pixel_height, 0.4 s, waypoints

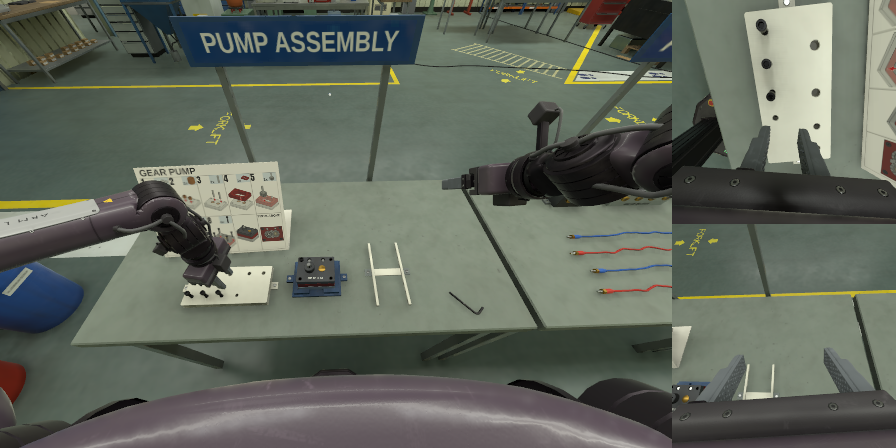R 281 312 358, -8 71 70, 99 0 12, 92. L -304 570 264, 0 100 0, 15 0 99, 32. Base. Camera 678, 0 78 62, 100 0 0

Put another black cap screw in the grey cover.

R470181367 L212284095500425500500 B499500500
